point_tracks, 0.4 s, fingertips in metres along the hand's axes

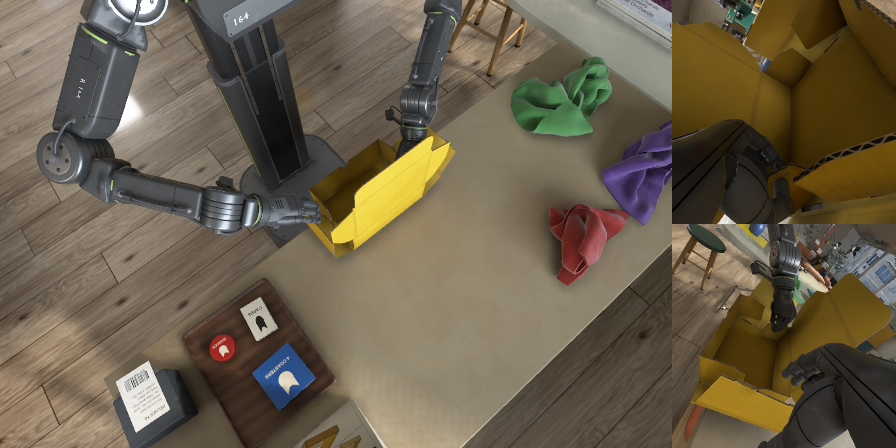R -90 -15 856, 14 35 93, 92 -39 0, 76, tips 12 -5 105, 17 84 106, 3 84 105, -10 84 102, -23 84 88. L 181 -112 1014, 25 59 77, 45 -77 44, 0, tips 11 -35 89, 16 -46 92, 5 -38 52, -8 -35 48, -18 -35 43. Base. Camera 944, -6 -38 -92
0: (278.6, 193.0, 0.745)
1: (273.4, 224.6, 0.856)
2: (314.0, 207.4, 0.856)
3 thumb: (0.012, -0.005, 0.105)
4 index: (0.017, 0.084, 0.106)
5 middle: (0.003, 0.084, 0.105)
6 ring: (-0.010, 0.084, 0.102)
7 little: (-0.023, 0.084, 0.088)
10: (399.3, 144.9, 0.922)
11: (406.6, 176.6, 1.019)
12: (403.7, 182.2, 1.010)
13 thumb: (0.011, -0.035, 0.089)
14 index: (0.016, -0.046, 0.092)
15 middle: (0.005, -0.038, 0.052)
16 ring: (-0.008, -0.035, 0.048)
17 little: (-0.018, -0.035, 0.043)
base: (0.000, 0.000, 0.000)

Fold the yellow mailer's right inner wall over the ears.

0: (259.7, 203.7, 0.736)
1: (257.8, 233.8, 0.848)
2: (298.8, 216.4, 0.847)
3 thumb: (0.013, -0.004, 0.105)
10: (399.5, 146.9, 0.927)
11: (406.7, 177.8, 1.025)
12: (403.7, 183.6, 1.016)
13 thumb: (0.019, -0.057, 0.071)
14 index: (0.022, -0.023, 0.071)
15 middle: (0.005, -0.038, 0.053)
16 ring: (-0.008, -0.034, 0.048)
